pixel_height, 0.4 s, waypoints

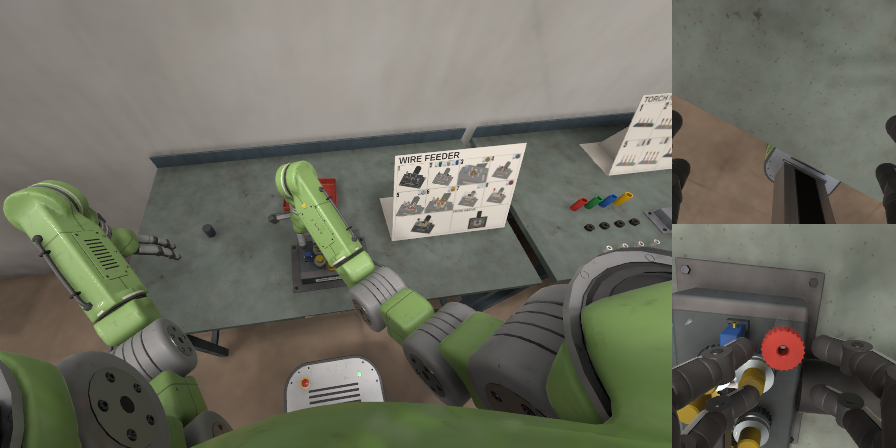R -87 703 394, 0 100 -1, -26 1 97, 36, tips 18 -26 146, 18 26 147, -18 26 147, -18 -25 147. L -472 609 253, 0 100 0, 80 0 61, 126, tips 18 74 147, 18 -74 147, -18 -74 147, -18 74 147. Base. Head -8 58. Camera 830, 0 85 53, 100 0 0

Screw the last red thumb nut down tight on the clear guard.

R305232129500435501501t500500500i500500499m500500500r500500500 L142267221500500500500 B500500500 E499499
